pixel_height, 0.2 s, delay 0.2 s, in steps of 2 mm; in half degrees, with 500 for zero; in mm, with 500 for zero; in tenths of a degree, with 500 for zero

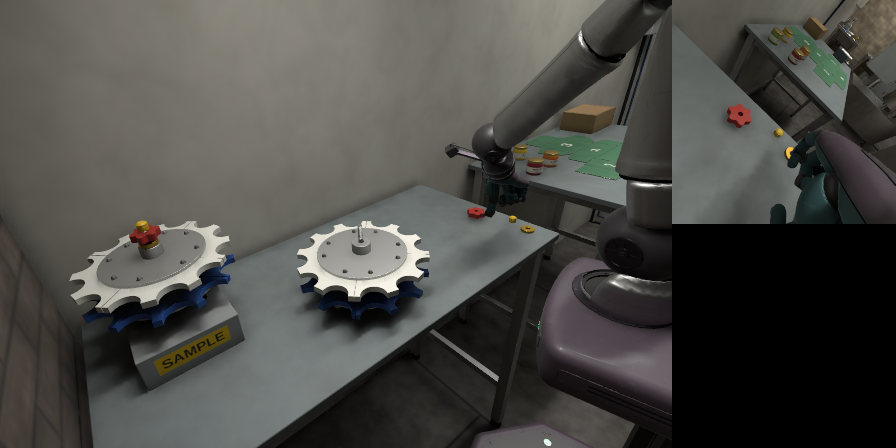R 365 432 785, 0 100 -2, 71 1 70, 27, tips 16 17 107, 16 76 107, 6 43 74, -10 40 67, -22 39 59. Base. Camera 1374, -4 48 88, 100 8 0

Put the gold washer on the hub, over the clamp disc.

R525211457501503499500t500500500m500500500r500500500l500500500
